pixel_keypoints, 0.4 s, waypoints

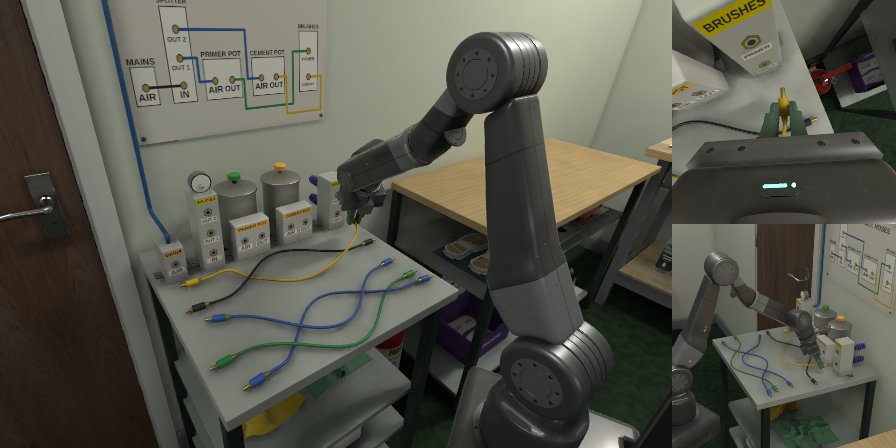R 48 -13 1041, -16 58 80, 95 -12 28, 14. Camera 1398, 4 -87 -48

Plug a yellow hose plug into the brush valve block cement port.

R528450521511494514517491515
